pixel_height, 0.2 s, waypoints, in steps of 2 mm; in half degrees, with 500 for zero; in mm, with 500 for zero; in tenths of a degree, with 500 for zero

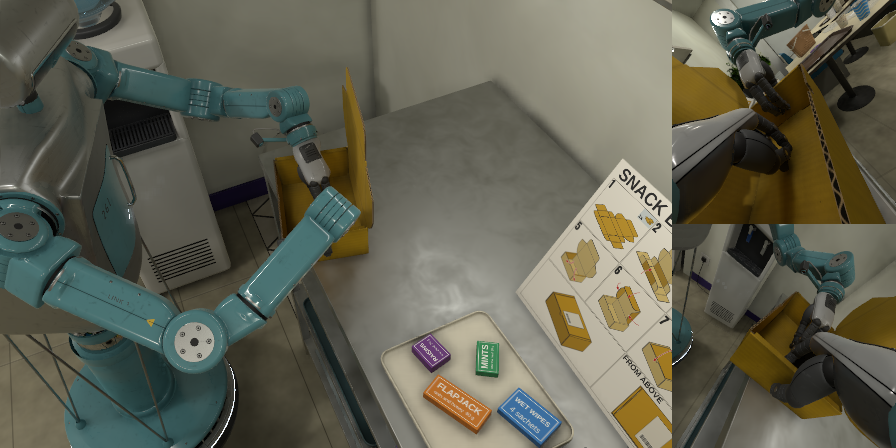R -94 903 781, 0 100 0, -13 0 99, 18, tips 16 37 123, 21 70 125, 4 71 125. L -109 926 913, 11 97 -21, -44 24 87, 0, tips 17 -57 117, 21 -64 124, 5 -41 119. Base. Camera 1788, -6 73 68, 100 8 0

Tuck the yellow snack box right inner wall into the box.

R326245443500500500485t503525489i499486496m500492498 L320208426501500501500t501490495i499512496m500499502 B500500500
